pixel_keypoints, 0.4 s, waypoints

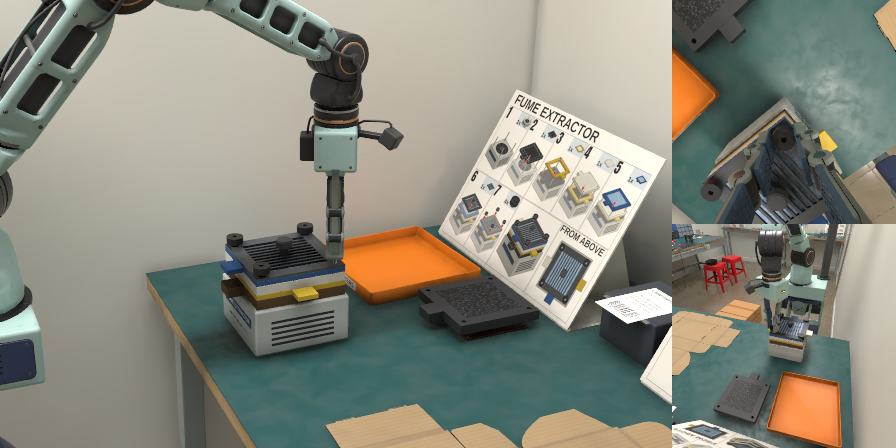R -1 24 1618, -1 92 39, -1 39 -92, 25. Base. Camera 806, 1 -92 -38

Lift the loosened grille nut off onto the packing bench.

R499402499498510497498524502 B500500500
